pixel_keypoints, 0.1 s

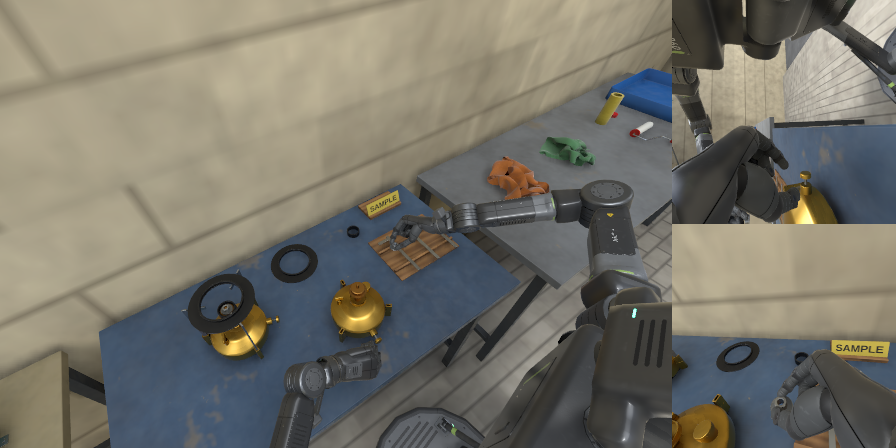R 188 61 988, -57 75 33, -48 -63 61, 4, tips 14 33 124, 16 59 126, 7 45 63, -10 43 56, -22 41 51. L 79 340 824, 22 -4 98, -97 -7 21, 15, tips 15 -26 124, 15 -67 125, 6 -43 74, -10 -40 66, -21 -39 60. Base. Camera 939, -5 -67 -74

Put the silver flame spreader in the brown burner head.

R575484455553534454549529448t502509497i502491497m500500500r500500500l501500501 L522727500522690500535693500t500499500i500501500m500500500r500500499l500500500 B500500500
